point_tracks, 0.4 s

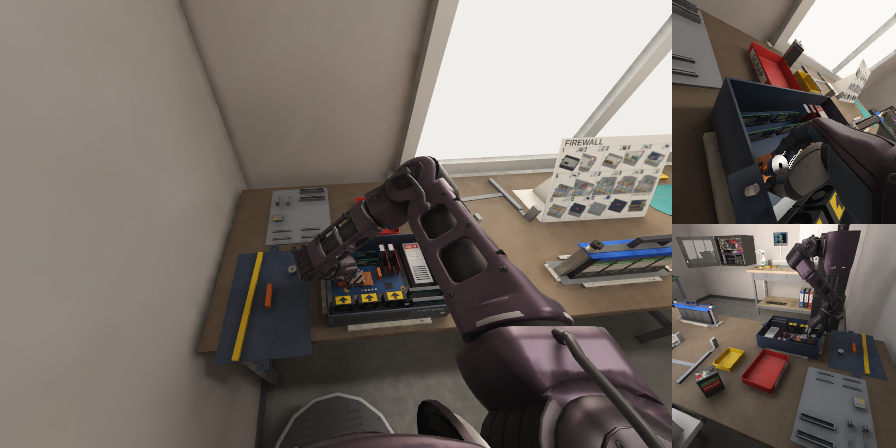R 14 148 670, 0 67 74, 78 -47 42, 28, tips 13 19 105, 20 60 105, 5 60 105, -8 34 55, -18 33 50. Base. Head -12 48. Camera 657, 0 -67 -74
0: (340.7, 249.8, 0.581)
1: (333.5, 278.7, 0.660)
2: (346.2, 269.5, 0.680)
3: (0.013, 0.019, 0.105)
4: (0.020, 0.060, 0.105)
5: (0.005, 0.060, 0.105)
6: (-0.008, 0.034, 0.055)
7: (-0.018, 0.033, 0.050)
base: (0.000, 0.000, 0.000)
head: (-0.211, 0.837)

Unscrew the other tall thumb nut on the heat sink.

0: (340.8, 249.9, 0.581)
1: (336.6, 276.7, 0.665)
2: (343.4, 271.6, 0.676)
3: (0.013, 0.022, 0.105)
4: (0.020, 0.053, 0.105)
5: (0.005, 0.053, 0.105)
7: (-0.018, 0.033, 0.049)
